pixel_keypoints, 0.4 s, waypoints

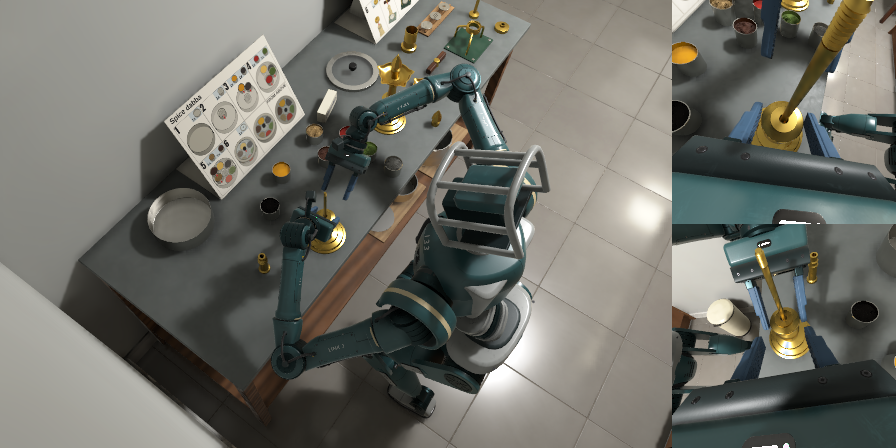R -1 -91 1463, -35 89 27, -89 -42 21, 56. L -30 -23 1479, 33 -24 91, 88 42 -21, 59. Base. Camera 2201, 2 -48 -88

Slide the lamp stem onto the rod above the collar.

L472502500505498499472475502 B500500500
